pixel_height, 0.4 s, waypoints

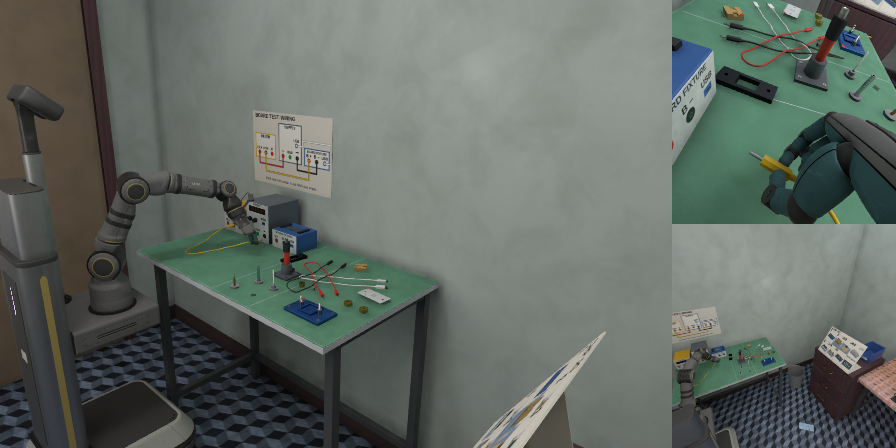R -284 606 1664, 22 91 36, 47 22 -85, 1, tips 16 29 90, 16 46 92, 6 38 53. Base. Camera 649, 1 30 95, 100 -2 0

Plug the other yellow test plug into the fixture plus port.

R262245025520467518499t501512494i502489492m500500500 B500500500
